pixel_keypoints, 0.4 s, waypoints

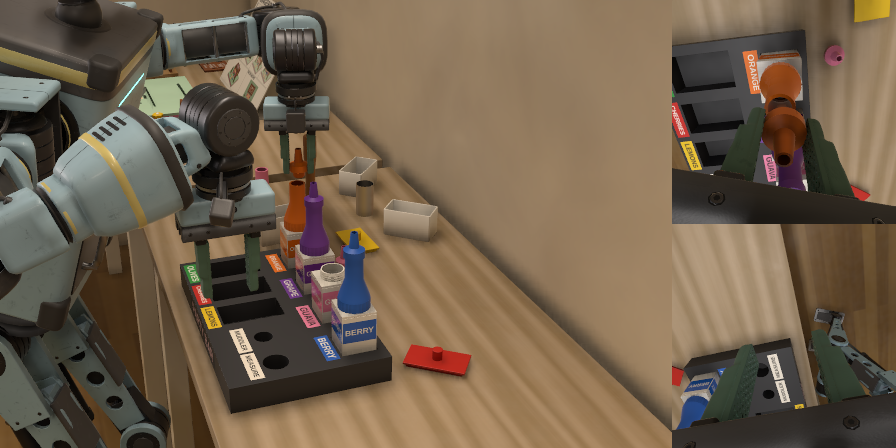R -129 71 1100, 1 90 43, -95 14 -29, 45. L -66 -103 1602, 1 90 44, 100 -1 -2, 31. Base. Camera 829, -1 -90 -43

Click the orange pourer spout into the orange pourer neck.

R388450500 L459317501473413501449414501 B500500500
